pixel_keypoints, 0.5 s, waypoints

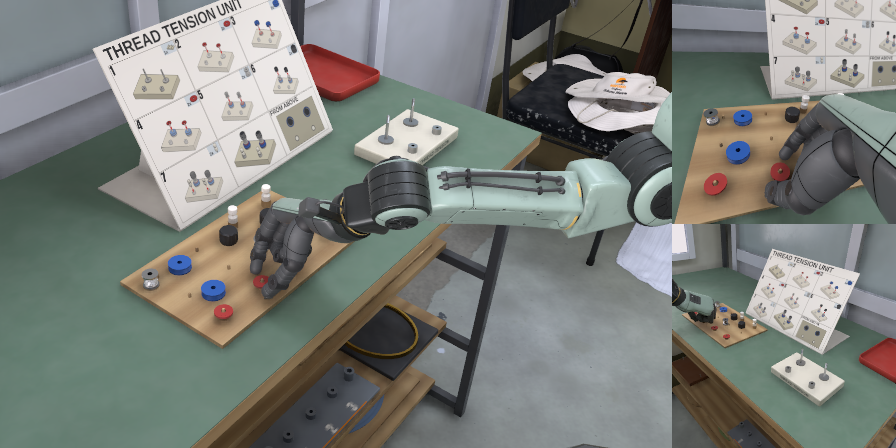R -101 73 1058, -50 80 35, -39 -56 73, 19, tips 19 30 149, 20 82 150, 8 53 90, -13 49 80. Camera 721, 6 -80 -59

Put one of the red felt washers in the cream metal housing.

R469480504434593503424565506t500500500i500500500m500500500r500500500
